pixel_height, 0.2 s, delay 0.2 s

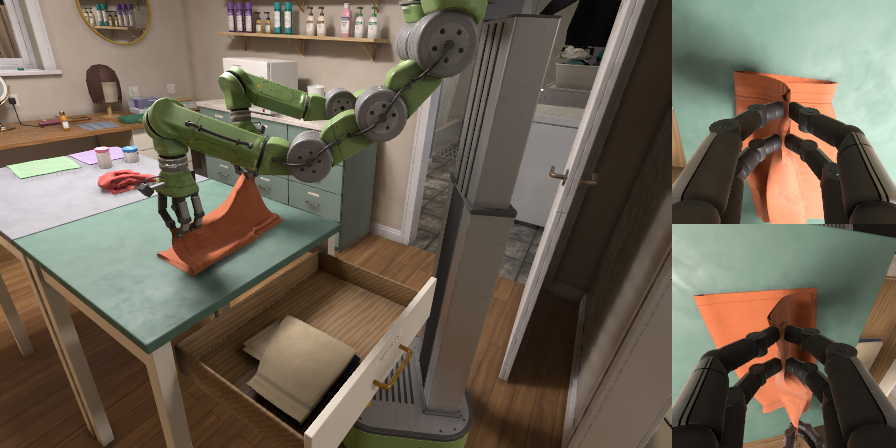R -242 367 1053, 15 97 -20, 86 -23 -46, 0, tips 18 -10 146, 18 6 147, -18 7 147, -18 -9 147. L -347 419 780, 0 100 0, -88 0 48, 0, tips 19 8 146, 18 -6 147, -18 -8 146, -18 7 147. Base. Camera 653, 2 45 89, 100 -5 0

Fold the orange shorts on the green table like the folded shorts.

R249172284500500500499t500531481i500457465m500456466r500546465 L182227234500500500500t500469480i500544465m500541469r500457467 B500500500
